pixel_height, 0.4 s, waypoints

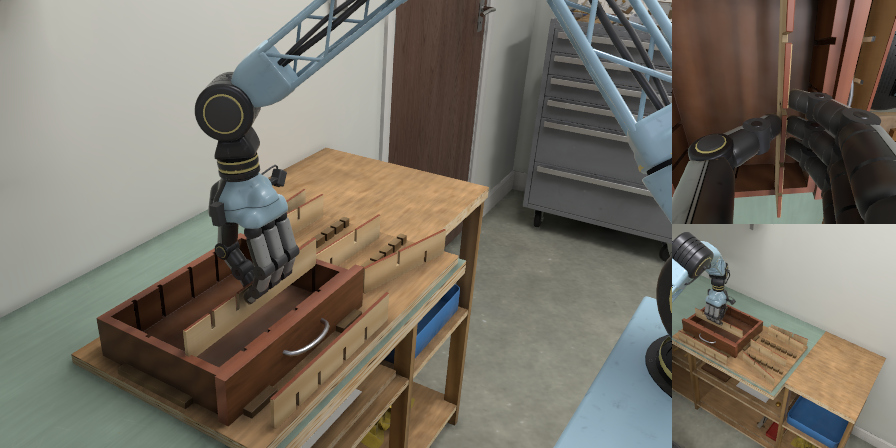R -116 564 916, 10 99 -4, 83 -10 -55, 0, tips 0 -14 175, 30 10 178, 0 10 178, -30 10 178. Base. Camera 700, 1 45 89, 100 -1 0

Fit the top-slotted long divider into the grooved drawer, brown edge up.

R256280133499499502499t500517491i500490496m500490496r500490496 B500500500
